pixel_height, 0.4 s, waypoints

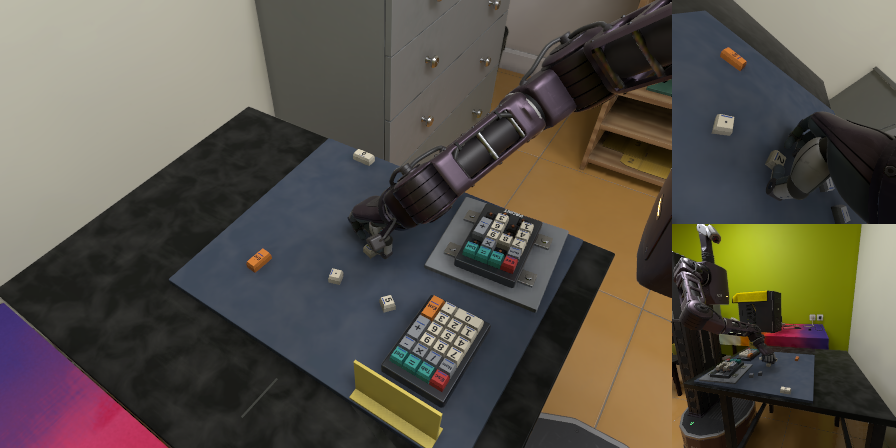R 17 639 554, 0 100 -1, -61 1 80, 15, tips 14 20 91, 14 58 92, 6 37 62, -8 34 56, -18 33 50. Base. Camera 665, -5 72 69, 100 6 0

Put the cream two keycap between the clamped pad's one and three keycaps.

R370248019500500500492t500506499i501493499m500500498r500500498l500500498 B500500500
